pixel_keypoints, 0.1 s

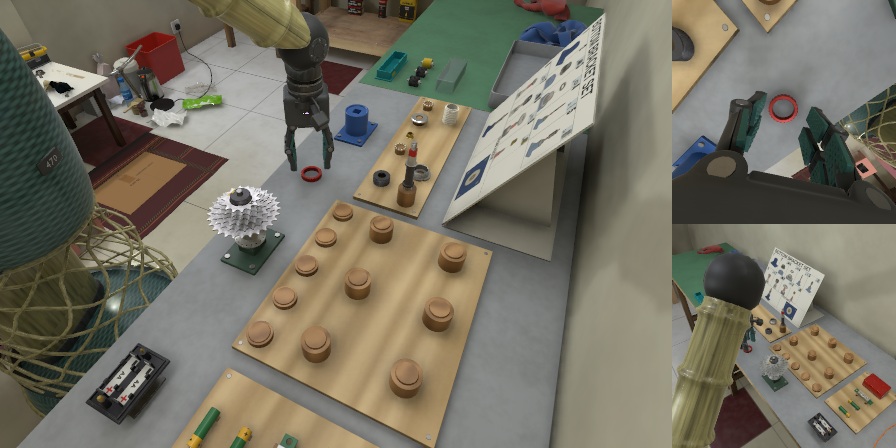R -53 -138 819, 0 68 73, -100 7 -6, 55. Camera 546, -1 -68 -73

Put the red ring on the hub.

R470323505
